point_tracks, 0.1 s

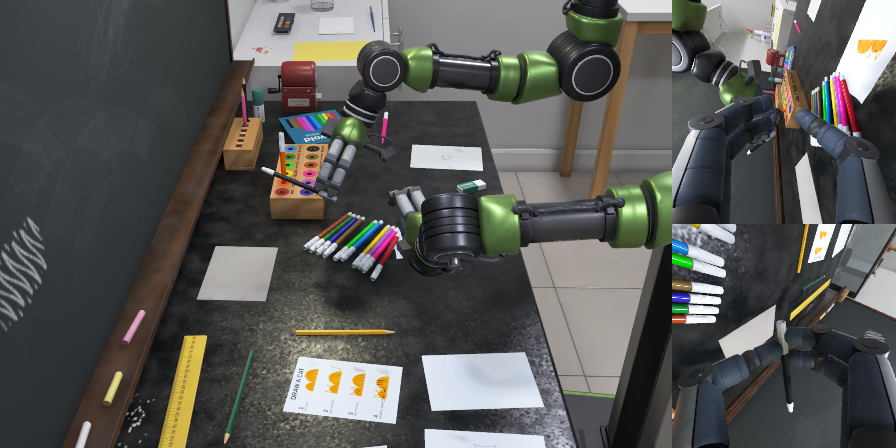R -22 -47 1223, -38 86 -34, 16 -31 -94, 2, tips 0 -10 128, 12 9 130, -12 9 131. L 103 -18 1168, -23 -39 89, 14 89 42, 22, tips 0 20 145, 12 -19 146, -12 -19 147. Base. Camera 734, -2 -84 -54
0: (349.0, 134.3, 1.264)
1: (320.7, 196.7, 1.233)
2: (322.5, 192.1, 1.213)
3: (0.000, -0.010, 0.128)
4: (0.012, 0.009, 0.130)
5: (-0.012, 0.009, 0.131)
10: (427.6, 243.2, 1.060)
11: (402.8, 223.7, 1.176)
12: (399.9, 199.3, 1.159)
13: (0.000, 0.020, 0.145)
14: (0.012, -0.019, 0.146)
15: (-0.012, -0.019, 0.147)
base: (0.000, 0.000, 0.000)

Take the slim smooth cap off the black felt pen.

0: (353.8, 133.8, 1.269)
1: (317.5, 191.0, 1.235)
2: (316.2, 185.0, 1.217)
3: (0.000, -0.008, 0.127)
4: (0.012, 0.008, 0.129)
5: (-0.012, 0.008, 0.130)
10: (446.3, 245.4, 1.071)
11: (416.9, 226.3, 1.187)
12: (414.1, 202.3, 1.168)
15: (-0.012, -0.018, 0.147)
